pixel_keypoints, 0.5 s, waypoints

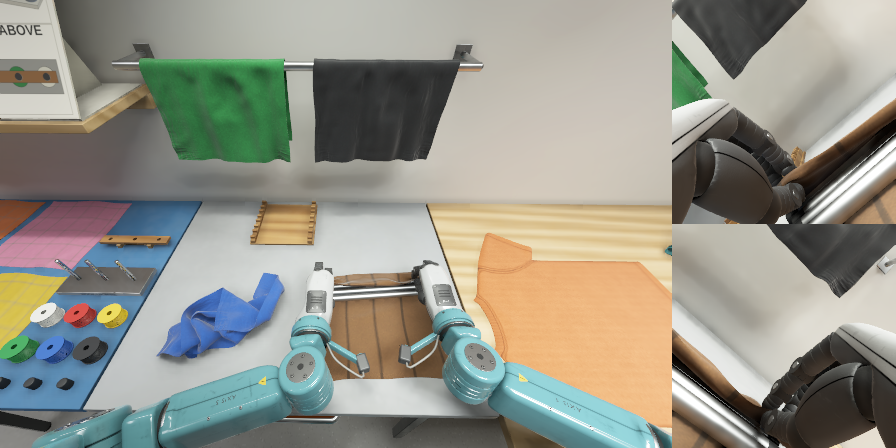R 183 121 579, 1 7 100, 0 -100 7, 0, tips 16 40 123, 22 51 125, 4 50 124. L -25 130 570, 1 7 100, 0 100 -7, 0, tips 16 -43 122, 20 -57 125, 5 -57 124. Base. Head 0 45. Camera 1290, 0 -71 -71

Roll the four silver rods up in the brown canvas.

R602597495580588497580575496t501512496i498492497m500499500 L485608496488596497488582496t501493497i500508497m500501499 B500500500 E500500
